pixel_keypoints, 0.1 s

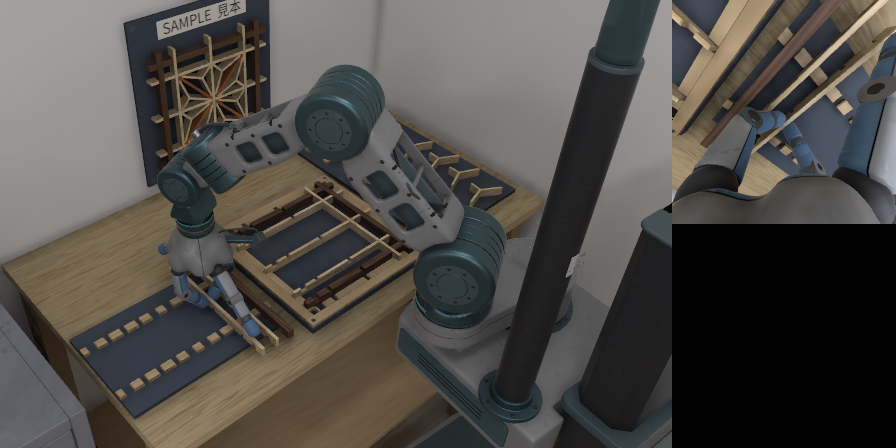R -222 123 1285, -1 74 67, -73 46 -51, 2, tips 0 -10 158, 129 0 133, 0 10 159, -129 0 133. Base. Camera 1759, 5 -77 -64

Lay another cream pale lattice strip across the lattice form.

R363529500376602499367608501t500506497i500500500m500491495r500500500 B500500500
